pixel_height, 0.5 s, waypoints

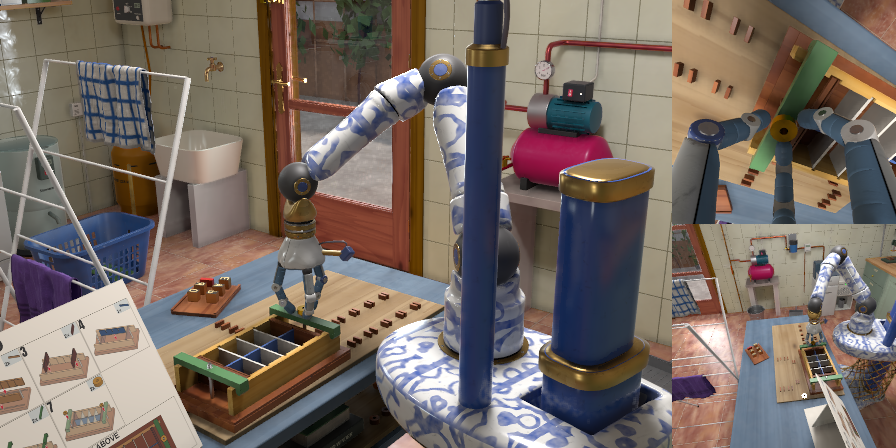R -80 673 1444, 0 100 -2, -67 -1 -74, 31, tips 0 -23 147, 21 12 147, -21 12 147. Base. Camera 785, -1 33 94, 100 2 0

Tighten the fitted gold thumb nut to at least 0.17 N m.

R303307111500381502499i499500500m500500500 B500500500
